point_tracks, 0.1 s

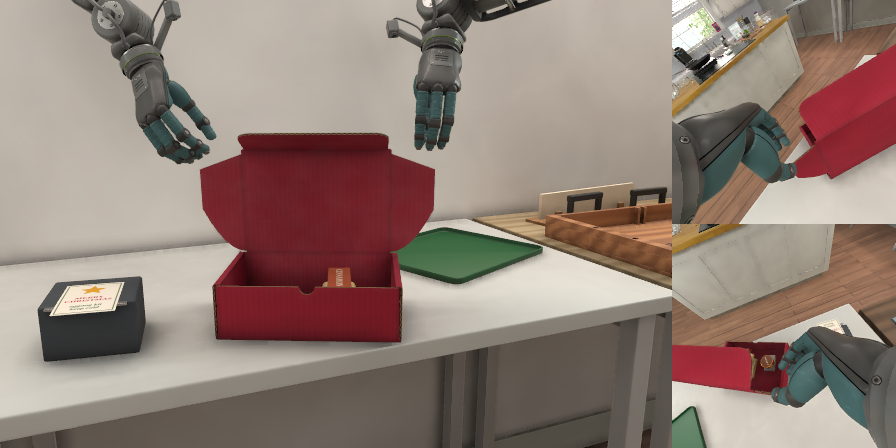R -203 -129 924, 67 63 40, -13 63 -77, 30, tips 15 24 124, 21 70 126, 4 69 125, -13 70 122. L 133 -132 927, -9 95 29, 9 -28 96, 30, tips 15 -24 124, 21 -69 126, 4 -69 125, -12 -70 122. Base. Camera 1145, -1 -97 -22
0: (140.7, 82.7, 0.876)
1: (207.6, 131.1, 0.943)
2: (197.7, 148.0, 0.905)
3: (0.015, 0.024, 0.124)
4: (0.021, 0.070, 0.126)
5: (0.004, 0.069, 0.125)
6: (-0.013, 0.070, 0.122)
10: (432.3, 56.7, 0.892)
11: (420.9, 135.0, 0.950)
12: (422.4, 139.5, 0.903)
13: (0.015, -0.024, 0.124)
14: (0.021, -0.069, 0.126)
15: (0.004, -0.069, 0.125)
16: (-0.012, -0.070, 0.122)
base: (0.000, 0.000, 0.000)

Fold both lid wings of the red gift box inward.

0: (148.8, 77.8, 0.892)
1: (206.0, 135.9, 0.955)
2: (196.2, 148.0, 0.912)
10: (432.3, 56.7, 0.893)
11: (420.9, 135.0, 0.950)
12: (422.4, 139.5, 0.903)
13: (0.015, -0.025, 0.124)
14: (0.021, -0.068, 0.125)
